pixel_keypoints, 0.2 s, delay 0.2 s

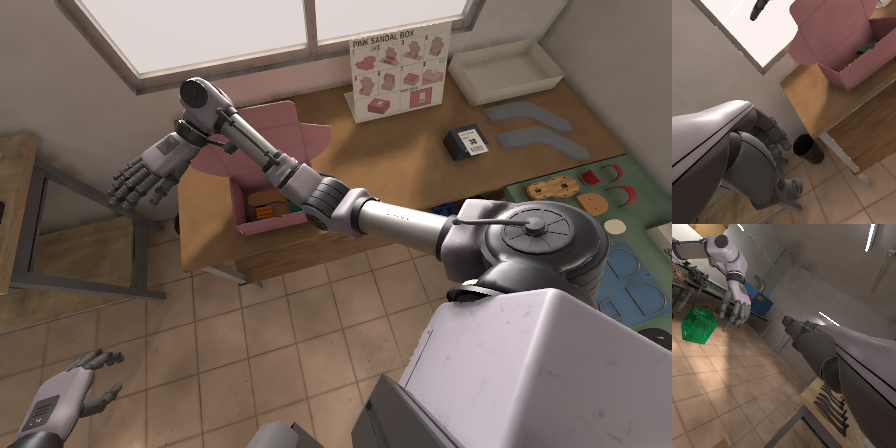R -374 -66 560, -34 66 67, -58 42 -70, 30, tips 56 104 75, 30 143 97, 5 153 102, -20 144 98, -44 122 85. L -456 310 498, -10 25 96, 26 94 -22, 36, tips 15 -21 124, 23 -73 125, 5 -73 125, -13 -73 122, -34 -73 110. Base. Camera 1676, 0 -36 -93

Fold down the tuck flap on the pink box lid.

R332389500347452496329460505t500500500i500500500m500500500r500499501l500500500 L220762499280743501278703498t500499500i500501500m500500500r500500500l500500500 B546545378
